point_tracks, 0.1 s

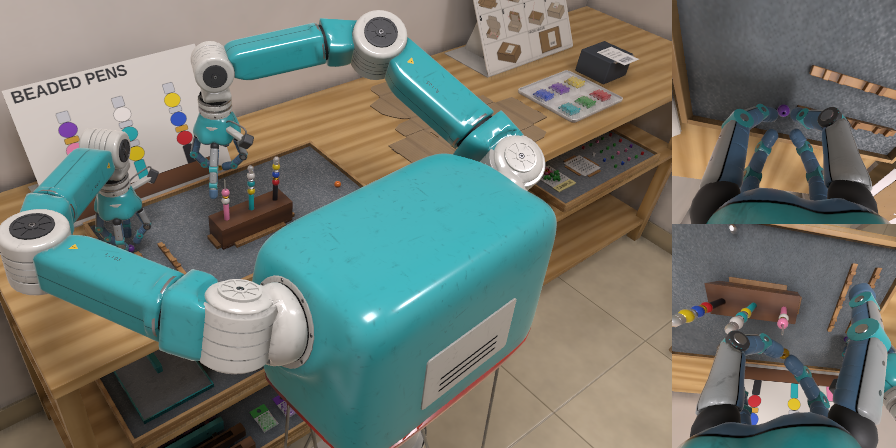R -223 -106 1252, -5 76 65, -100 -4 -3, 7, tips 0 -10 111, 83 0 117, 0 10 111, -84 0 118. L -413 30 1283, -4 76 65, 99 -5 12, 25, tips 0 19 123, 18 0 124, 0 -19 124, -18 0 123. Base. Camera 930, 6 -76 -65
0: (214.9, 113.5, 1.174)
1: (226.1, 168.0, 1.252)
2: (211.8, 167.4, 1.251)
3: (0.000, -0.010, 0.111)
4: (0.083, 0.000, 0.117)
5: (0.000, 0.010, 0.111)
6: (-0.084, 0.000, 0.118)
10: (113.9, 189.7, 1.205)
11: (136.7, 237.4, 1.286)
12: (113.1, 238.7, 1.280)
13: (0.000, 0.019, 0.123)
14: (0.018, 0.000, 0.124)
15: (0.000, -0.019, 0.124)
16: (-0.018, 0.000, 0.123)
base: (0.000, 0.000, 0.000)

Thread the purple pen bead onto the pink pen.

0: (215.8, 116.6, 1.175)
1: (225.6, 170.6, 1.254)
2: (215.2, 170.2, 1.253)
3: (0.000, -0.007, 0.109)
4: (0.083, 0.000, 0.118)
5: (0.000, 0.005, 0.108)
6: (-0.088, 0.000, 0.115)
10: (114.7, 191.3, 1.209)
11: (137.4, 238.7, 1.290)
12: (113.9, 240.0, 1.285)
16: (-0.019, 0.000, 0.123)
